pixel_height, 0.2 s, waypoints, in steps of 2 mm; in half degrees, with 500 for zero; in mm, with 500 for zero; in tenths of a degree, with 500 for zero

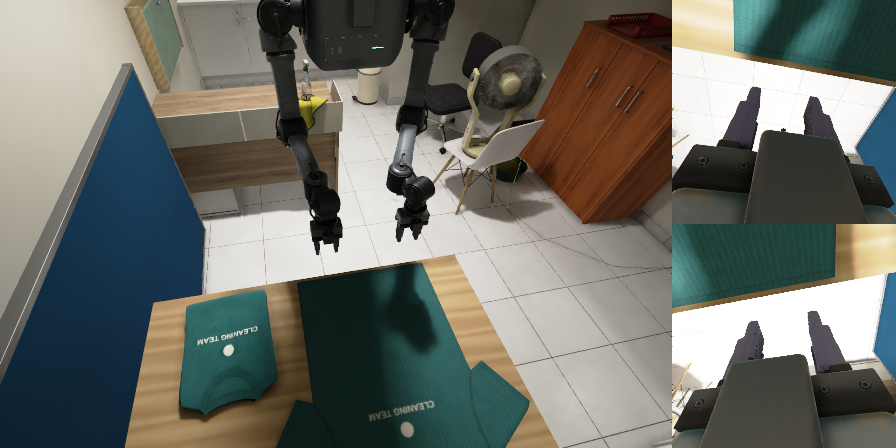R -24 846 647, 0 100 -1, -98 -1 -19, 50. L 249 845 703, 0 100 0, -98 0 -19, 49. Base. Camera 1838, 1 75 67, 100 -1 0

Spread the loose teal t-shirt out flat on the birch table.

R326249492501500499500 L406237492500500500500 B500500500
